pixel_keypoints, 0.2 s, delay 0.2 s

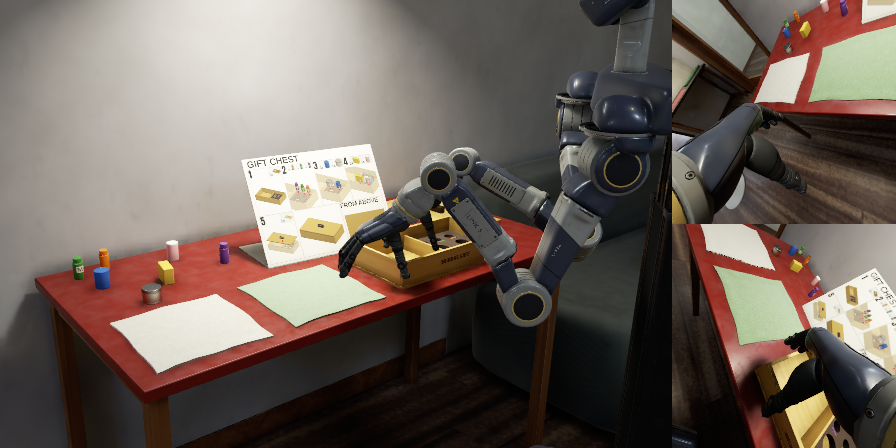R 182 49 1690, 0 95 31, -98 -6 18, 96, tips 15 -12 123, 21 106 124, 4 106 125, -13 107 122, -28 104 102. L 78 92 1377, 0 95 31, 98 7 -18, 96, tips 15 12 123, 21 -106 124, 4 -106 125, -13 -107 122, -28 -104 102. Base. Camera 1452, 0 -95 -31

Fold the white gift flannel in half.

R575458499597531499550526499t500500500 L538483499566573499508566499 B525563456
